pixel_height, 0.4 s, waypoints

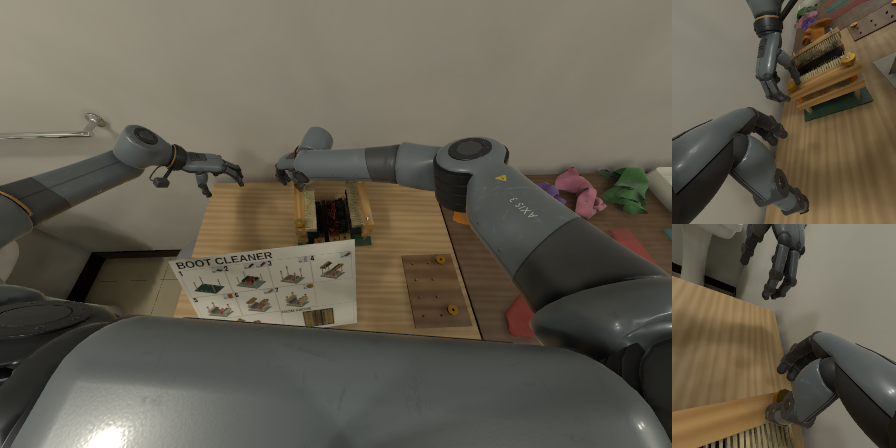R -146 586 493, 0 100 0, -84 0 55, 43, tips 16 14 124, 26 73 124, 6 73 124, -13 40 67. L -347 550 450, 0 100 0, -85 0 -52, 82, tips 17 2 124, 28 -96 125, 6 -96 125, -13 -41 66. Base. Head 4 60. Camera 743, 0 87 50, 100 0 0

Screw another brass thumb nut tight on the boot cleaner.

R286176157500500500488t501512499i500501500m500500500r500500499 L223186192500500500501t500500500i500500500r500500500 B500500501
